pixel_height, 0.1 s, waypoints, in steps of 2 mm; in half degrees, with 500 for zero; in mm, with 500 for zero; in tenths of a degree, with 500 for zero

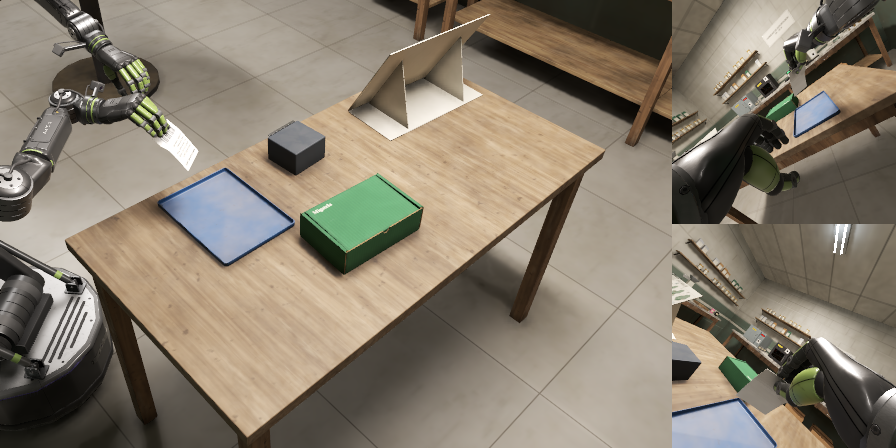R -362 889 1243, 78 61 -11, 61 -79 -7, 0, tips 15 39 124, 21 50 125, 4 50 125, -12 46 121, -28 49 109. L -509 969 1501, 37 88 -29, -69 47 54, 44, tips 15 -17 125, 21 -76 125, 4 -77 125, -13 -78 121, -28 -79 109. Base. Camera 1921, 3 69 72, 100 -5 0

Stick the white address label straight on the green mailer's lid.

R162126516500500499500t500508497i500493497m501496498r500500500l500500500 L130094476500500501499t500500500i499500501m500500500r500500500l500500500 B499477513
